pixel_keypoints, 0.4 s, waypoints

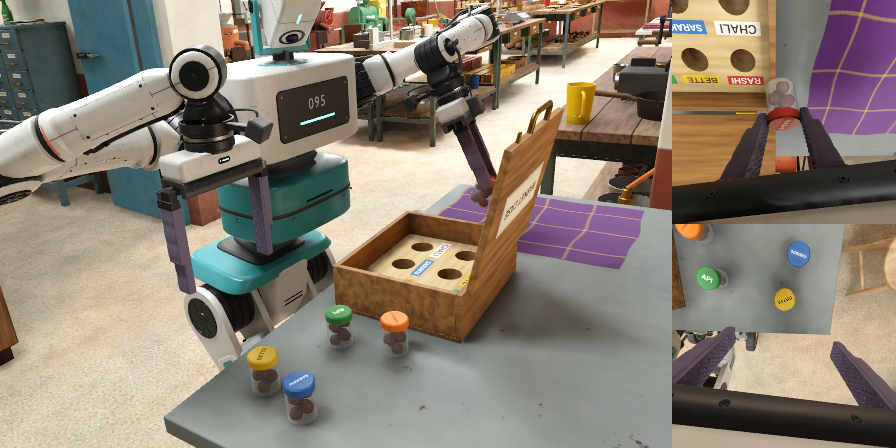R -150 54 789, 6 92 38, -63 33 -70, 128. L 295 -89 1108, 43 89 16, 40 -34 85, 43. Base. Camera 538, -6 -92 -38

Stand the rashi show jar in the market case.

R379434500430528500348589500 L589395487634458466627474471 B500500500
